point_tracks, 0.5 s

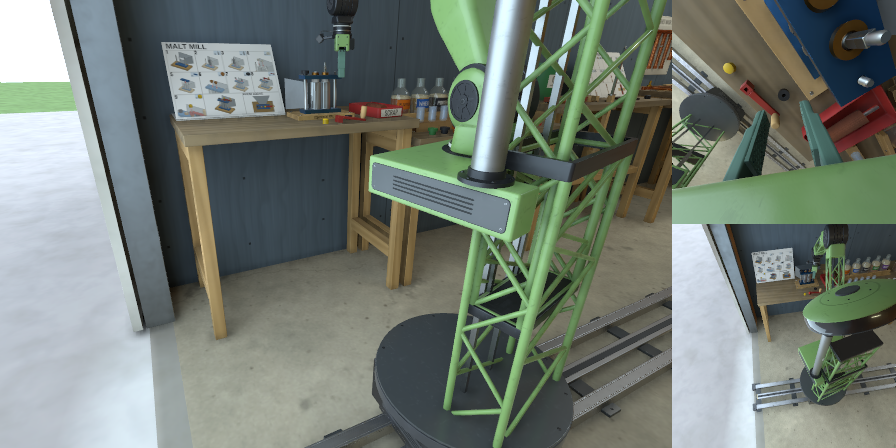R 19 -545 1412, -1 92 40, -5 -40 92, 40. Base. Camera 1018, 1 -92 -40
0: (340.8, 40.0, 1.364)
1: (340.7, 76.3, 1.384)
2: (339.8, 75.5, 1.440)
base: (0.000, 0.000, 0.000)

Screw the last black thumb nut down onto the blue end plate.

0: (348.1, 65.4, 1.391)
1: (350.6, 100.6, 1.413)
2: (344.3, 99.0, 1.465)
